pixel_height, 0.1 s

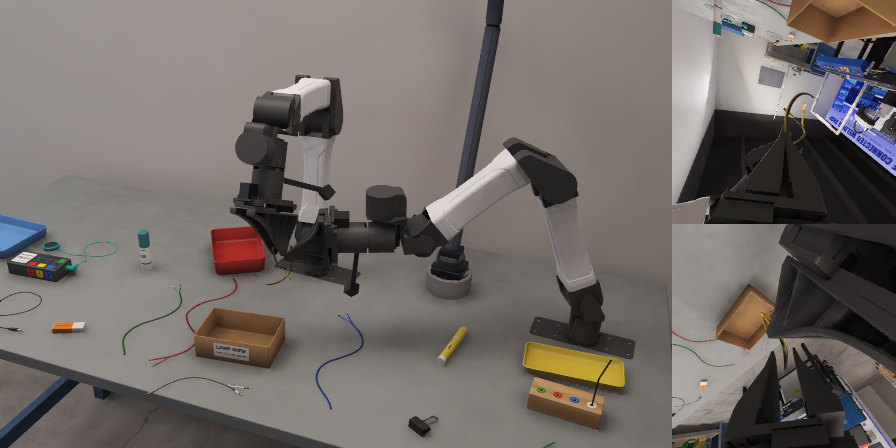R -96 615 1130, -10 90 -43, 67 -25 -70, 23. L -78 642 1146, -100 3 3, -2 8 -100, 0. Camera 830, 1 45 90, 100 -1 0

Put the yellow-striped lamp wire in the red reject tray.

R278248215500500500497 L289257188500500500500
